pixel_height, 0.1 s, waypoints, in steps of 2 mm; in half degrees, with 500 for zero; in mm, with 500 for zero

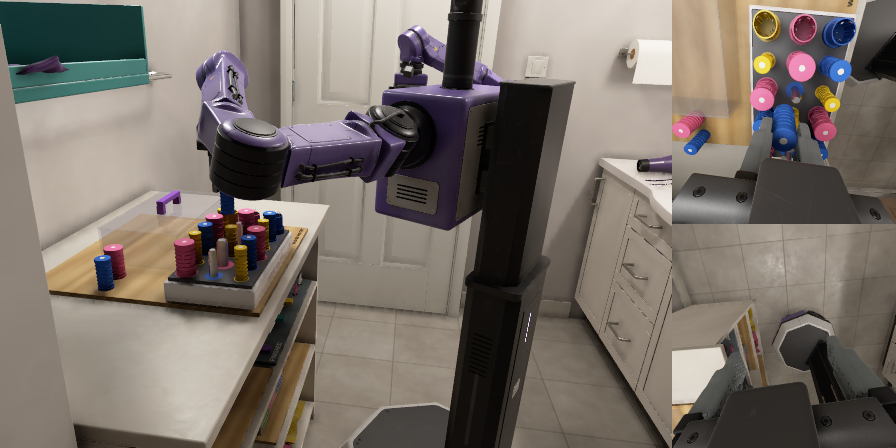R 223 204 1524, 0 100 0, 100 0 -5, 94. L -207 278 954, 0 100 0, 97 0 -25, 28. Camera 1266, 1 34 94, 100 -4 0

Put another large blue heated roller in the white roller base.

R406115531500499500500 L225185494500499500492
